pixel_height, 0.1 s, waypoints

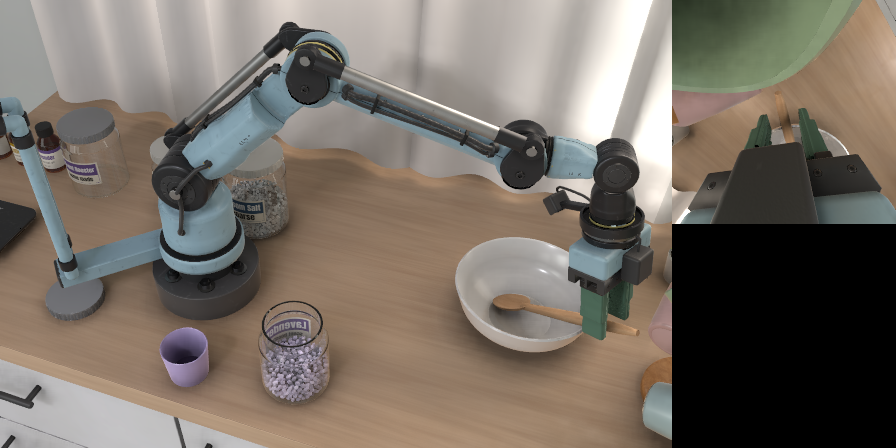R 337 664 575, 15 97 -18, -76 0 -64, 40. Camera 769, 0 66 75, 100 0 0

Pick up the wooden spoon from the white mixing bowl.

R605327088501500501500
